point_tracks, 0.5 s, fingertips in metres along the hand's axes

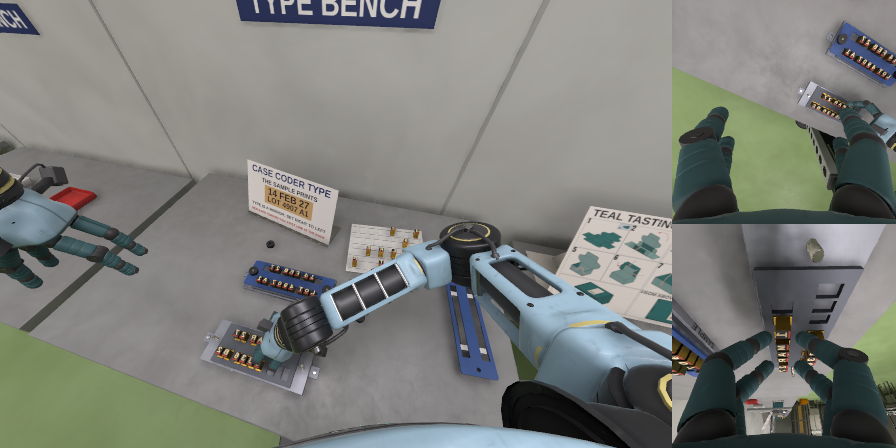R -151 270 512, -47 51 72, -26 70 -67, 23, tips 19 -20 131, 19 20 131, -19 20 131, -19 -19 131. L -390 64 351, 0 67 74, 99 -12 11, 112, tips 19 66 131, 19 -66 131, -19 -66 131, -19 66 131. Base. Camera 620, 0 -67 -74
0: (285.6, 332.5, 0.426)
1: (273.4, 331.5, 0.527)
2: (264.7, 351.4, 0.498)
3 thumb: (0.019, -0.020, 0.131)
4 index: (0.019, 0.020, 0.131)
5 middle: (-0.019, 0.020, 0.131)
6 ring: (-0.019, -0.019, 0.131)
10: (2.8, 208.2, 0.263)
11: (132.3, 257.6, 0.359)
12: (38.9, 269.6, 0.344)
13 thumb: (0.019, 0.066, 0.131)
14 index: (0.019, -0.066, 0.131)
15 middle: (-0.019, -0.066, 0.131)
16 ring: (-0.019, 0.066, 0.131)
base: (0.000, 0.000, 0.000)

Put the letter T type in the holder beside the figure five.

0: (315.6, 303.7, 0.443)
1: (298.0, 308.3, 0.543)
2: (291.4, 326.4, 0.514)
6 ring: (-0.019, -0.020, 0.131)
10: (2.9, 208.2, 0.263)
11: (132.3, 257.6, 0.359)
12: (38.9, 269.6, 0.344)
